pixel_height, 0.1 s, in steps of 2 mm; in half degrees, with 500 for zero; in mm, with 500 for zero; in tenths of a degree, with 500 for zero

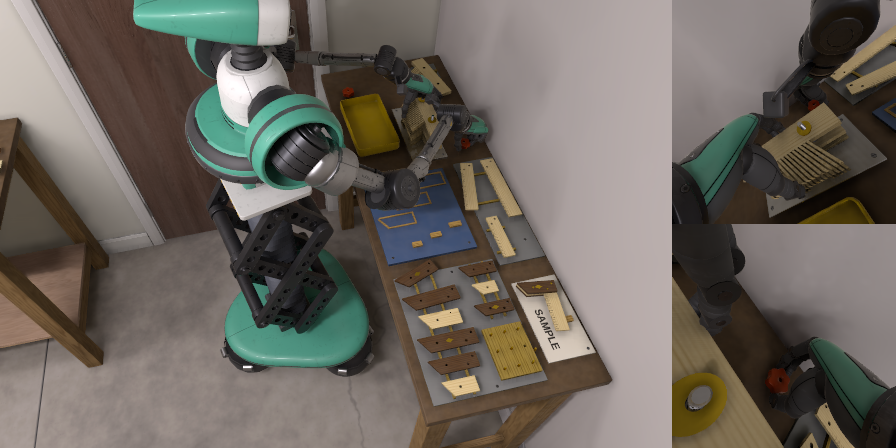R 350 1166 1141, 2 100 1, 80 -3 60, 31, tips 15 19 125, 24 67 126, 6 63 125, -10 43 56, -22 42 51. L 209 1087 1204, 3 100 0, -98 3 -21, 83, tips 15 2 125, 23 -96 125, 6 -96 125, -10 -40 58, -21 -41 53. Base. Camera 2033, -3 81 59, 100 4 0

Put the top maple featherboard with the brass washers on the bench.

R465142434500500500505t500496500i500505500m500505500r499500500l500500500 L419109476500500500485t501470500i499517501m500515499r499499499l500500499 B500500500
